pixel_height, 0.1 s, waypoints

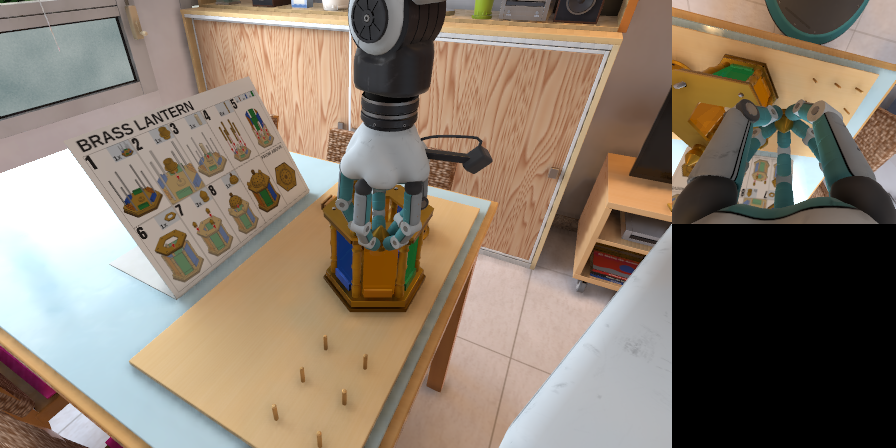R 54 296 396, 0 100 0, -95 0 -31, 18, tips 0 -17 146, 16 -5 146, 10 14 147, -10 14 146, -16 -5 147. Camera 488, -1 58 82, 100 1 0

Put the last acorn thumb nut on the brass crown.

R386223198501474499486t500510494i486504492m490486491r509488492l516505491
